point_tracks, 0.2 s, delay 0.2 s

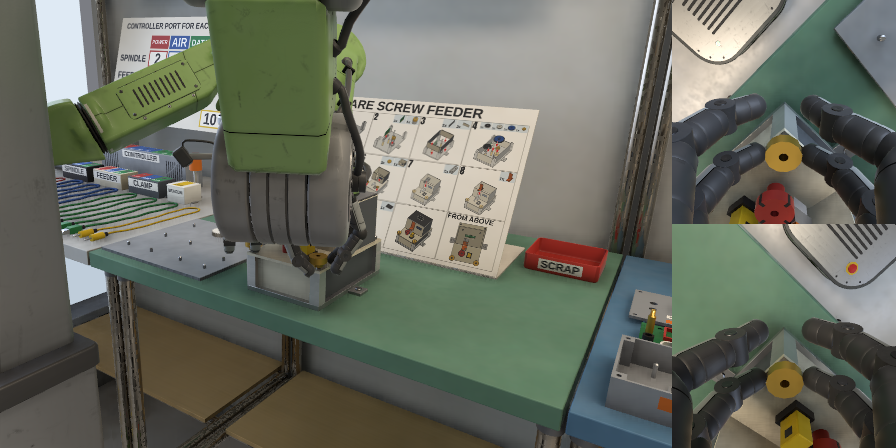R -20 48 729, -3 96 28, -98 3 -22, 20, tips 18 -17 146, 18 19 147, -18 20 147, -18 -20 147. L -138 22 799, -3 96 28, -21 -28 94, 21, tips 18 18 147, 18 -19 147, -18 -20 147, -18 19 147. Base. Camera 335, 3 -96 -29
0: (322.6, 170.7, 0.694)
1: (334.7, 258.6, 0.733)
2: (305.1, 260.0, 0.724)
3: (0.018, -0.017, 0.146)
4: (0.018, 0.019, 0.147)
5: (-0.018, 0.020, 0.147)
6: (-0.018, -0.020, 0.147)
10: (239.3, 156.5, 0.766)
11: (239.9, 233.7, 0.819)
12: (241.4, 242.3, 0.780)
13: (0.018, 0.018, 0.147)
14: (0.018, -0.019, 0.147)
15: (-0.018, -0.020, 0.147)
16: (-0.018, 0.019, 0.147)
base: (0.000, 0.000, 0.000)

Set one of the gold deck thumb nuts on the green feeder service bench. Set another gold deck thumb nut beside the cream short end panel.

0: (323.3, 163.1, 0.691)
1: (331.3, 252.0, 0.729)
2: (309.9, 252.9, 0.722)
3: (0.018, -0.011, 0.144)
4: (0.018, 0.010, 0.144)
5: (-0.018, 0.011, 0.144)
6: (-0.018, -0.010, 0.143)
10: (239.4, 149.6, 0.764)
11: (240.3, 228.8, 0.810)
12: (241.0, 234.3, 0.785)
13: (0.018, 0.010, 0.144)
14: (0.018, -0.009, 0.143)
15: (-0.018, -0.009, 0.143)
16: (-0.018, 0.009, 0.143)
